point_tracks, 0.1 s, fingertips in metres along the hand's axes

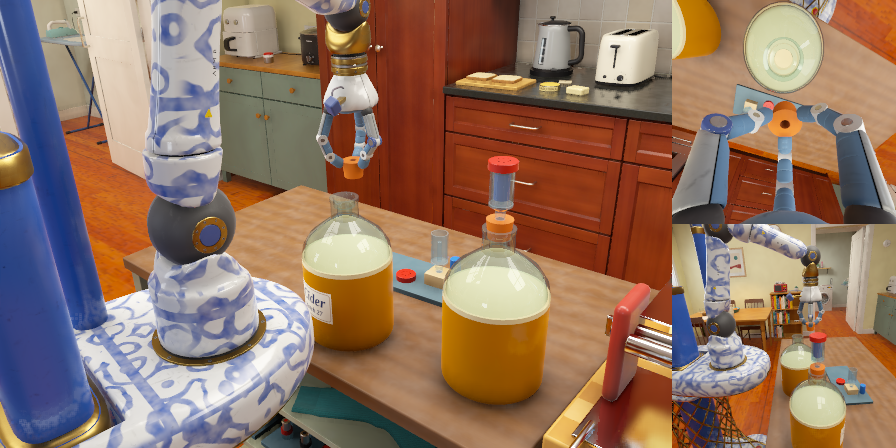R 31 -114 1066, 6 91 41, -65 -28 71, 31, tips 0 -23 145, 22 12 145, -20 13 145. Base. Camera 1467, -6 -91 -41
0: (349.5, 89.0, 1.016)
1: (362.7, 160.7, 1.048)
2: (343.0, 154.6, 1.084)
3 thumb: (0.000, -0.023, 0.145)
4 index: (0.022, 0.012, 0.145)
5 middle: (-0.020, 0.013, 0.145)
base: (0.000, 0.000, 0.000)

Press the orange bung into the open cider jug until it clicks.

0: (340.6, 87.7, 0.978)
1: (351.2, 161.5, 1.013)
2: (336.8, 157.0, 1.039)
3 thumb: (0.000, 0.009, 0.125)
4 index: (-0.019, -0.009, 0.112)
5 middle: (0.018, -0.012, 0.113)
